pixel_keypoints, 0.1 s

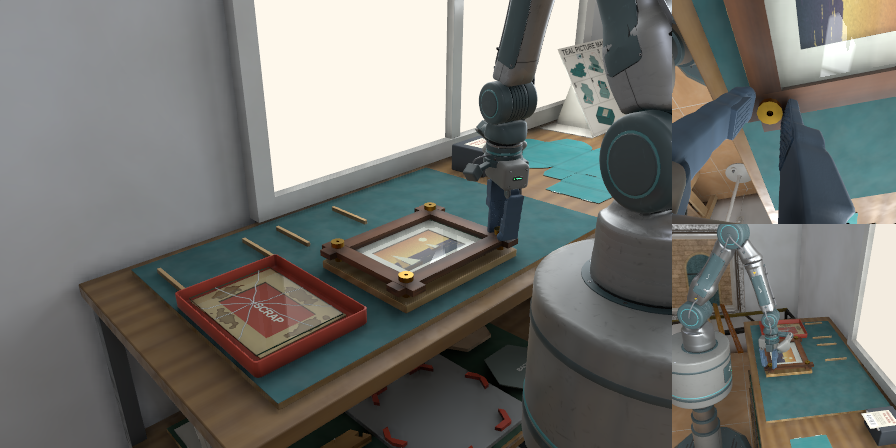R 313 5 1148, 5 89 45, -21 -43 88, 32. Base. Camera 557, -6 -91 -40

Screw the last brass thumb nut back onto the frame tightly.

R663418498668511501646497494
